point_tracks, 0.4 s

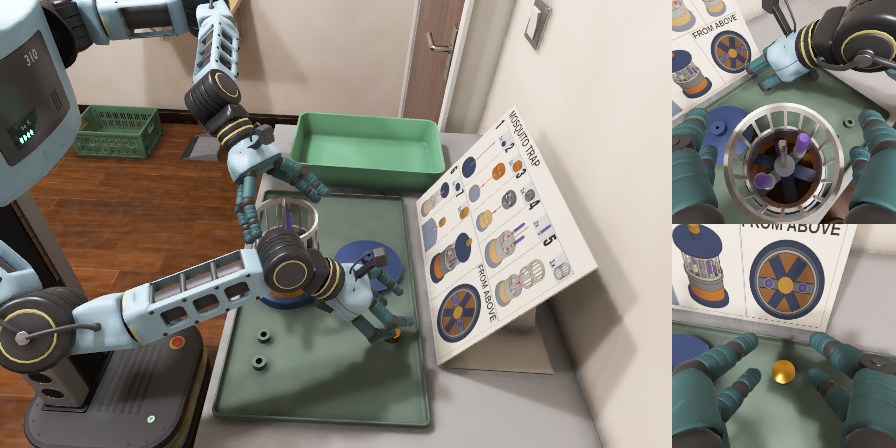R 92 140 722, 73 41 54, 15 68 -72, 42, tips 18 -29 131, 19 29 131, -19 29 131, -19 -30 131. L -79 -17 726, 54 84 4, -71 48 -51, 112, tips 19 71 129, 19 -70 129, -19 -71 129, -19 70 129. Base. Camera 673, 4 -73 -68
0: (337.8, 284.5, 0.657)
1: (387.3, 294.1, 0.745)
2: (396.6, 325.8, 0.700)
3: (0.018, -0.029, 0.131)
4: (0.019, 0.029, 0.131)
5: (-0.019, 0.029, 0.131)
6: (-0.019, -0.030, 0.131)
10: (246.2, 149.7, 0.721)
11: (253.8, 232.4, 0.692)
12: (316.2, 194.4, 0.760)
13: (0.019, 0.071, 0.129)
14: (0.019, -0.070, 0.129)
15: (-0.019, -0.071, 0.129)
16: (-0.019, 0.070, 0.129)
base: (0.000, 0.000, 0.000)

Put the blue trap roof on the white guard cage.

0: (337.7, 284.3, 0.657)
1: (387.2, 293.9, 0.745)
2: (396.6, 325.8, 0.700)
3: (0.019, -0.029, 0.131)
10: (245.4, 110.7, 0.701)
11: (254.6, 194.1, 0.672)
12: (317.6, 158.0, 0.741)
13: (0.019, 0.070, 0.129)
